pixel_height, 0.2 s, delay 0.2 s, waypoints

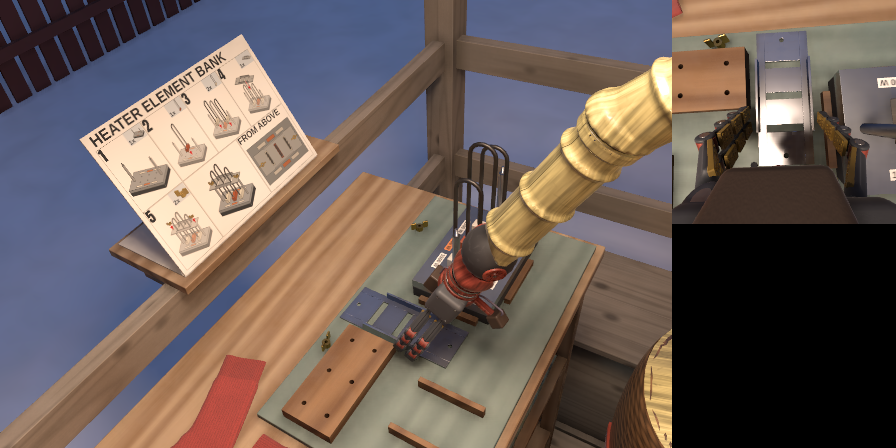R 52 901 713, -35 90 24, 58 1 81, 105. Camera 936, -8 66 75, 99 12 0

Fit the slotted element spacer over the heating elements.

R421327034500500500498
